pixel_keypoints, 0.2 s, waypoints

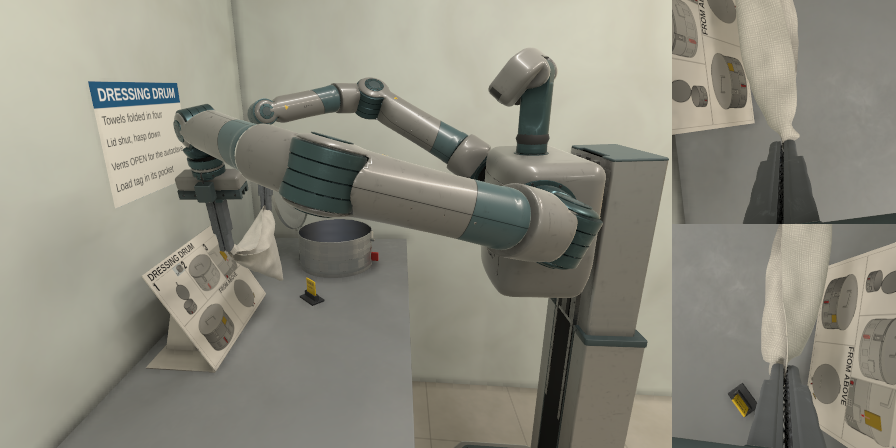R -197 -48 1174, 2 99 11, -99 0 14, 3. L -236 43 897, 7 87 50, 99 0 -14, 2. Base. Camera 667, -4 -95 -31

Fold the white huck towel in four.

R429409503436473500425473501 L379450499394525500387525498 B500500500
